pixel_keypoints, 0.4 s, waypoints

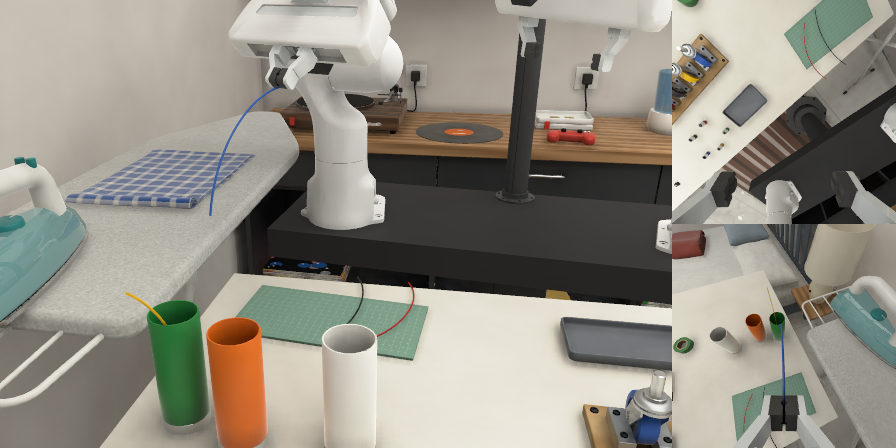R -61 -168 694, -39 87 -29, -83 -20 52, 2. L 264 -196 699, -7 92 39, -59 -35 72, 80. Camera 1233, -1 -93 -38

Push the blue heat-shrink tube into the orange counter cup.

R488158497455278495437276498 L751107500
